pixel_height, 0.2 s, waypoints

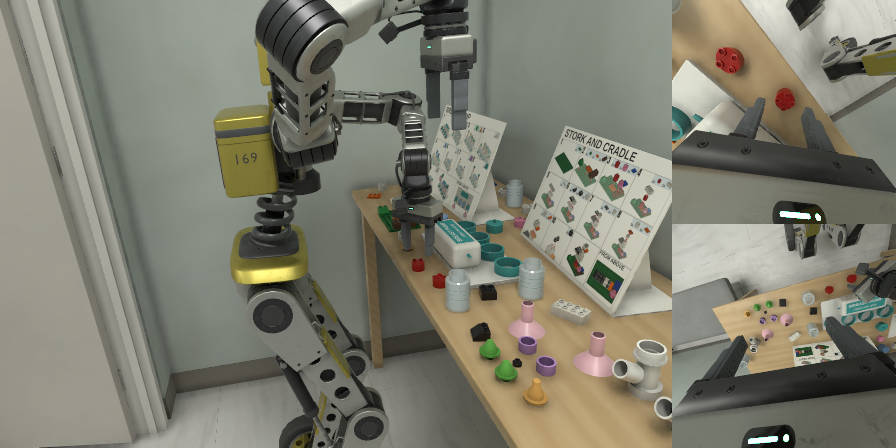R 164 139 803, 0 100 0, -13 0 99, 110. L 153 493 1086, -1 100 0, -72 0 70, 52. Base. Camera 552, -3 36 93, 100 9 0

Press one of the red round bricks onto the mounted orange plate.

L417250050500500499500 B500500500
